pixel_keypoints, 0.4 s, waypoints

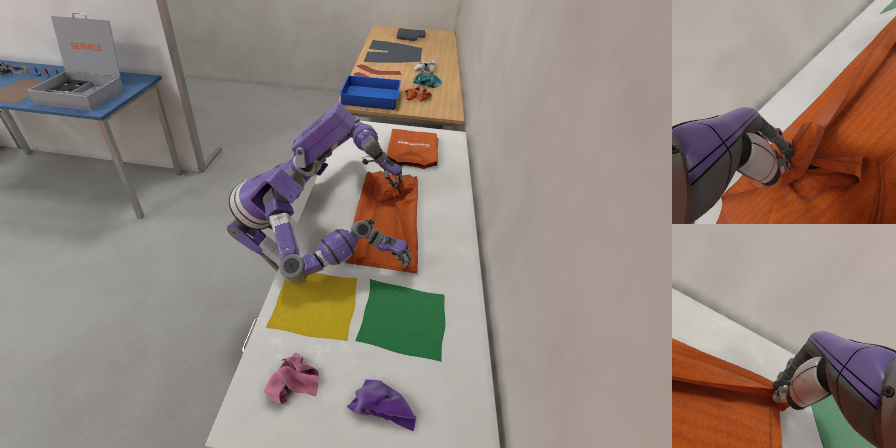R 270 143 1535, 43 74 52, 84 -12 -52, 0, tips 16 38 125, 22 52 126, 3 51 126, -12 47 122. L 275 -184 1886, 14 77 63, -89 -18 42, 0, tips 15 -49 120, 25 -55 125, 3 -54 125, -12 -50 122. Base. Camera 1956, 2 -75 -66

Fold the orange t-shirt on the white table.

R559519497564553500569553500t505539479i497475488m502488494r500500500 L555409500t504478487i494520491m501510495r500500500 B500500500
